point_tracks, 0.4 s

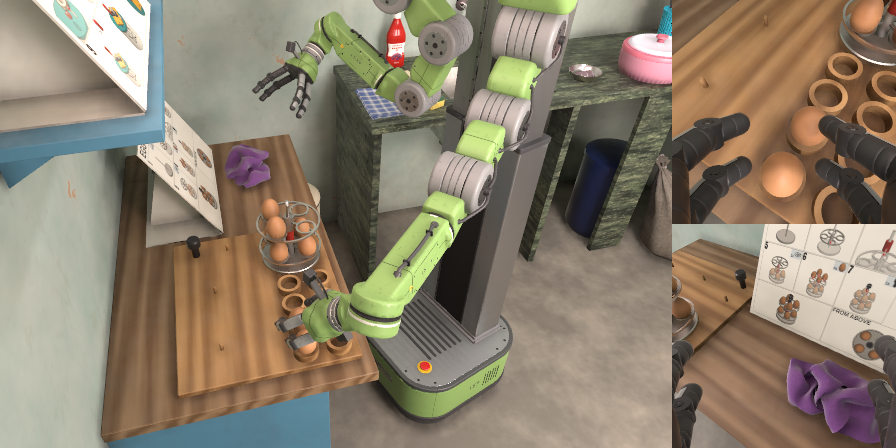R -156 -331 1432, -57 81 -12, -73 -43 53, 126, tips 18 -74 147, 18 74 147, -18 74 147, -18 -74 147. L -65 182 1007, -50 21 84, 71 -45 54, 49, tips 18 32 146, 18 -33 146, -18 -33 146, -18 33 147. Base. Camera 884, -1 -77 -63
0: (302.7, 65.7, 1.447)
1: (295.7, 108.9, 1.393)
2: (259.3, 92.2, 1.471)
3: (0.018, -0.074, 0.147)
4: (0.018, 0.074, 0.147)
5: (-0.018, 0.074, 0.147)
6: (-0.018, -0.074, 0.147)
10: (331.6, 314.3, 0.906)
11: (313.8, 309.0, 1.025)
12: (286.7, 328.9, 0.989)
13: (0.018, 0.032, 0.146)
14: (0.018, -0.033, 0.146)
15: (-0.018, -0.033, 0.146)
16: (-0.018, 0.033, 0.147)
base: (0.000, 0.000, 0.000)

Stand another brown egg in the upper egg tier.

0: (302.7, 65.7, 1.447)
1: (295.7, 108.9, 1.393)
2: (259.4, 92.2, 1.471)
10: (331.0, 315.5, 0.910)
11: (313.4, 309.9, 1.029)
12: (286.3, 329.8, 0.992)
14: (0.018, -0.032, 0.146)
15: (-0.018, -0.032, 0.146)
